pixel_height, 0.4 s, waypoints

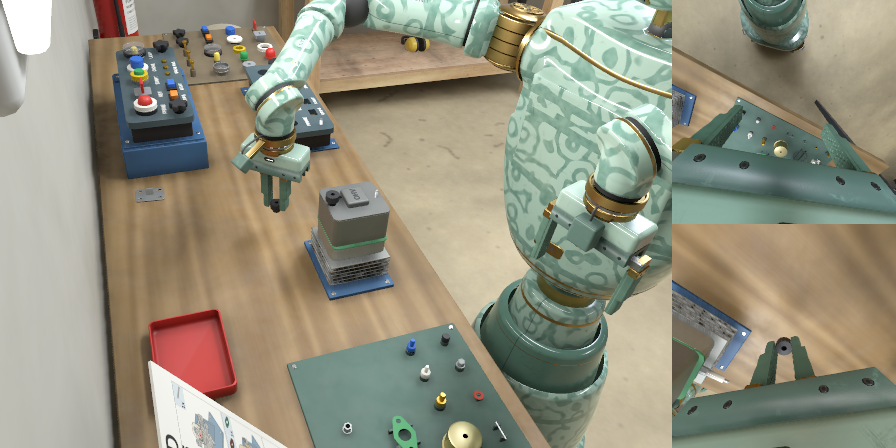R -67 663 837, 1 100 2, -94 0 35, 21. L 359 542 554, -1 100 1, 59 1 -81, 110. Base. Camera 740, 4 65 76, 100 -6 0

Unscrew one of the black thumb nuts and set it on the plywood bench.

R276222024499539501480 L575275198
